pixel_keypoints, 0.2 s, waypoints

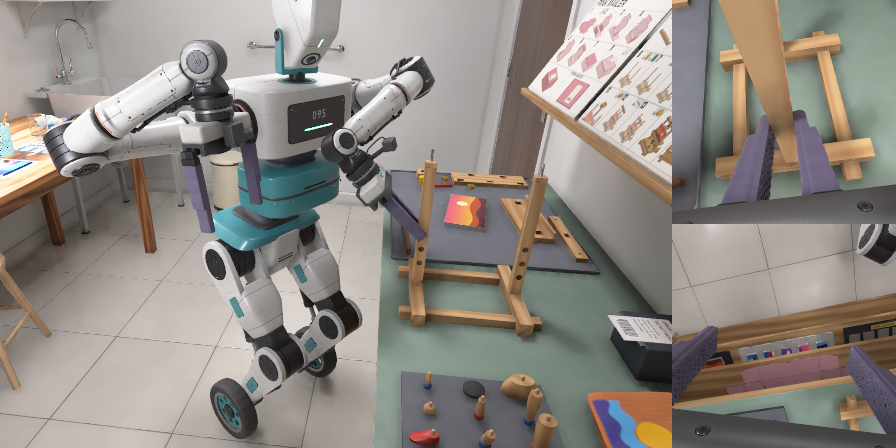R -186 -24 848, 10 92 38, 45 -38 81, 128. L 183 16 1033, 68 69 24, -12 43 -90, 20. Base. Camera 1379, 3 -90 -44

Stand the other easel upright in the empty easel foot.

R384382500 L546458504581517513581511495 B500500500
